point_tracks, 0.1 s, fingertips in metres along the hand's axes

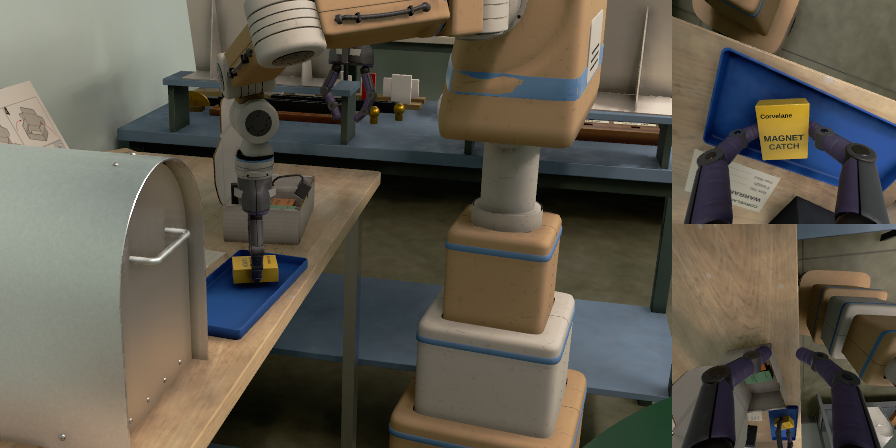R 23 -222 1852, -7 98 21, 94 13 -32, 28, tips 0 -23 146, 0 22 147. L -127 63 1460, -2 94 33, 14 33 -93, 49, tips 0 33 146, 0 -33 146. Base. Camera 580, 2 -94 -33
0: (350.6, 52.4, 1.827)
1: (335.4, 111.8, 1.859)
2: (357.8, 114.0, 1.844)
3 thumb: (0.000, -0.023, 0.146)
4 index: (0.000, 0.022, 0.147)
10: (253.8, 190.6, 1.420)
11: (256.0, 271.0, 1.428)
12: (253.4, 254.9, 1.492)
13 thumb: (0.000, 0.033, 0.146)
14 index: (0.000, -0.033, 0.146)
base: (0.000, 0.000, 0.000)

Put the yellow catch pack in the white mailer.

0: (350.8, 52.3, 1.827)
1: (335.5, 111.7, 1.859)
2: (357.8, 113.9, 1.844)
3 thumb: (0.000, -0.022, 0.146)
10: (254.3, 163.1, 1.413)
11: (253.4, 242.5, 1.427)
12: (257.1, 230.6, 1.478)
13 thumb: (0.000, 0.017, 0.142)
14 index: (0.000, -0.009, 0.140)
